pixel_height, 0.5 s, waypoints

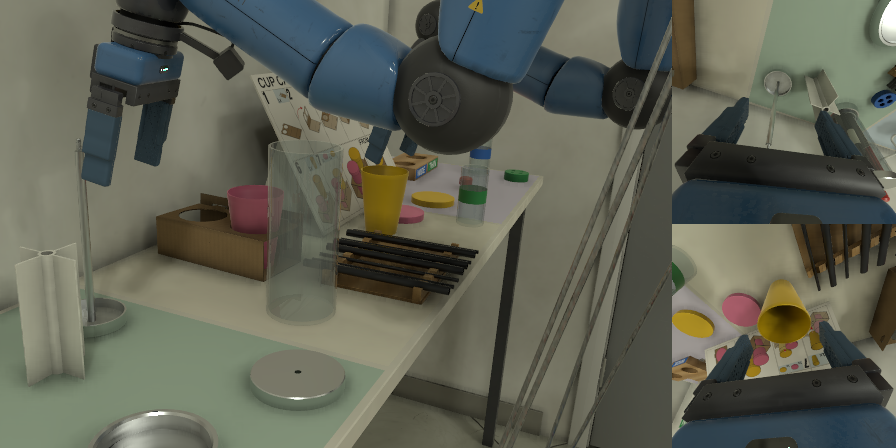R 106 212 1118, -25 94 21, -64 0 -77, 94. L -219 155 687, -23 97 5, -22 0 -98, 94. Base. Camera 362, 1 30 95, 100 -4 0

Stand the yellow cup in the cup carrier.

R384174105 L124160207 B500500500
